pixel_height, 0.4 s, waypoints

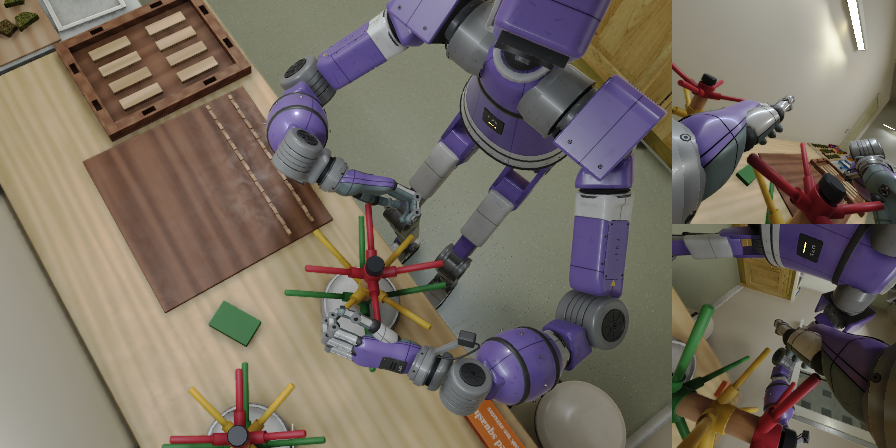R 166 1044 438, 42 38 -83, 89 -1 45, 0, tips 64 95 79, 23 80 105, 4 84 111, -13 78 106. L 90 1012 296, -43 30 85, 90 26 36, 0, tips 65 -96 80, 23 -81 105, 5 -84 111, -13 -78 106. Base. Camera 1266, 6 92 40, 100 -6 0

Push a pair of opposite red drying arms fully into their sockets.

R385237220501489500500t500501500i500500500m500501501r500500500 L355298247505493508500t500500499i500500500m500499501r500500500 B500500500
